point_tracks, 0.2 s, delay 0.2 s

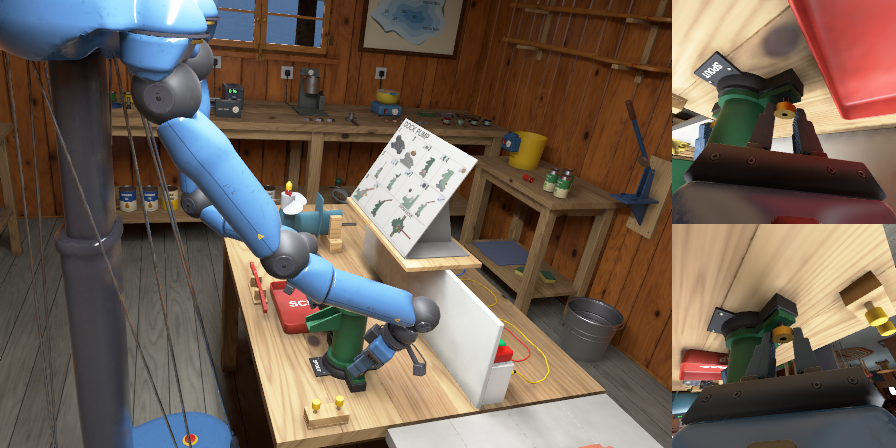R 51 329 1212, -58 62 52, -41 32 -85, 27. L 7 260 1353, 40 90 15, 42 -33 85, 28. Base. Camera 1623, 11 -91 -40
0: (389.9, 338.5, 1.150)
1: (360.6, 359.2, 1.233)
2: (352.9, 370.5, 1.192)
10: (318.8, 282.1, 1.335)
11: (341.4, 318.8, 1.373)
12: (333.7, 327.8, 1.333)
base: (0.000, 0.000, 0.000)

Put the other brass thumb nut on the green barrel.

0: (389.9, 339.1, 1.151)
1: (358.4, 363.1, 1.222)
2: (355.1, 367.9, 1.204)
10: (318.5, 282.8, 1.336)
11: (338.9, 321.9, 1.363)
12: (335.6, 325.7, 1.346)
